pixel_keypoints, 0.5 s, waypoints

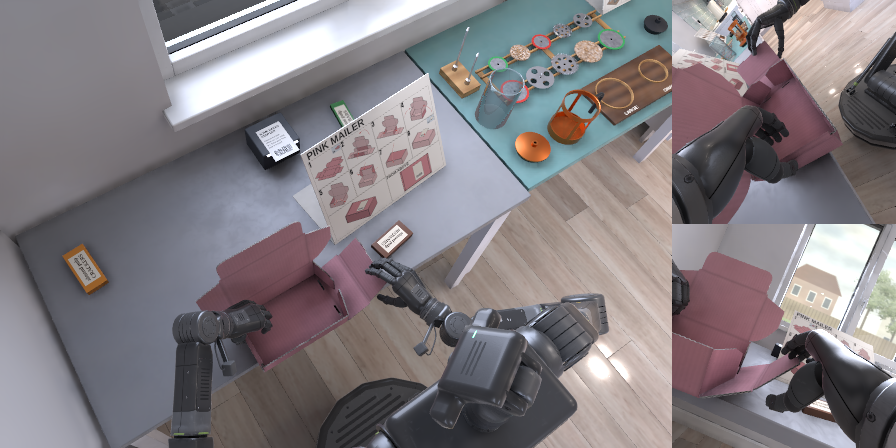R 100 149 1431, -70 -10 71, -33 -83 -44, 70, tips 15 4 124, 21 89 125, 4 89 125, -12 90 121, -27 90 109. L -198 262 1365, -5 45 89, -84 47 -28, 40, tips 15 -20 125, 21 -75 125, 4 -74 125, -13 -74 121, -27 -76 109. Base. Camera 1428, 5 -44 -89

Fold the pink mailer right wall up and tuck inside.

R577601501544607499535568502t500500500i500501500m499499500r502501501l500502500 L439612532429647529453626530t500504500i500497500m500496500r500496500l500496500 B500500500
